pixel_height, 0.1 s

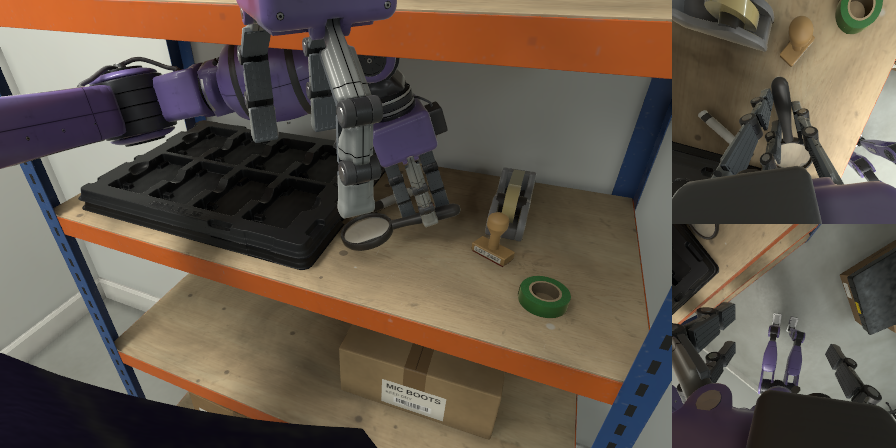R -17 159 313, 0 100 0, 35 0 -94, 128. L 122 376 592, 33 94 -1, 6 -3 -100, 23. Camera 445, -2 56 83, 100 4 0

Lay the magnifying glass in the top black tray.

R320166286 L432202076514509493477
